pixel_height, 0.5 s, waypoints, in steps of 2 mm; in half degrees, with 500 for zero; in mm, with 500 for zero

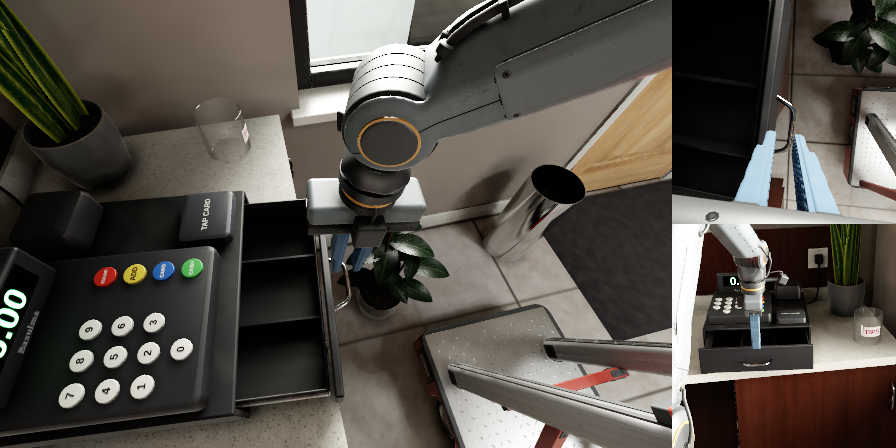R 19 443 217, -11 99 -1, 99 11 11, 20. Camera 1443, 1 84 54, 100 -1 0

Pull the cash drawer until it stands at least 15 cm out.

R346280462500500497500
